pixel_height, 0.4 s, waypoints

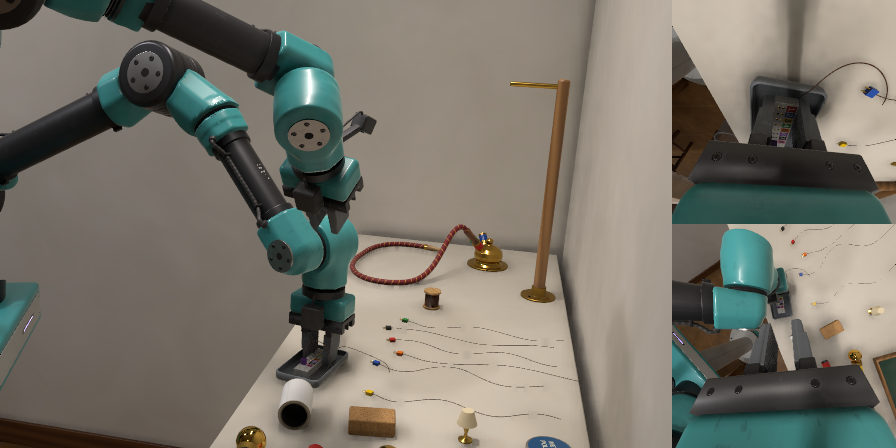R 3 287 1058, 17 82 55, 89 11 -44, 21. L -1 557 1193, -1 100 -2, 91 0 -41, 24. Camera 575, 1 27 96, 100 -5 0

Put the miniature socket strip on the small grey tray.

R328215288 L319352018500500500511
